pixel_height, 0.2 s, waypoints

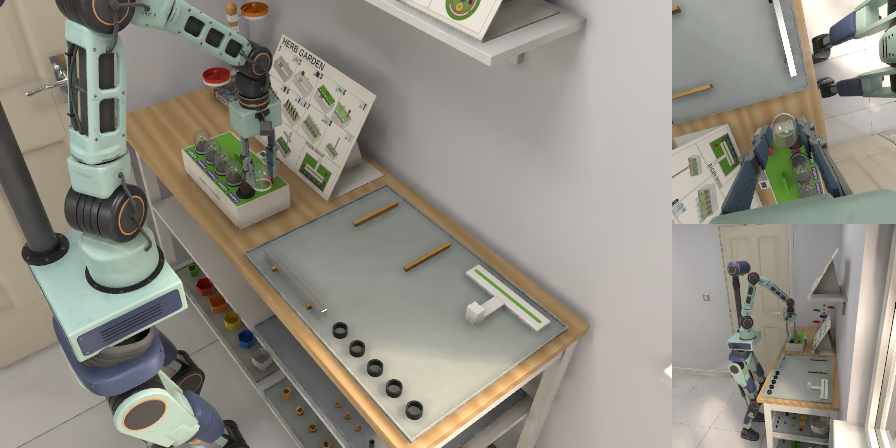R -172 873 1147, 0 100 -1, -81 -1 -59, 43. Base. Camera 1058, 0 67 74, 100 0 0

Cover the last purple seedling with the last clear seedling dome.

R248162185501500501498 B500500500
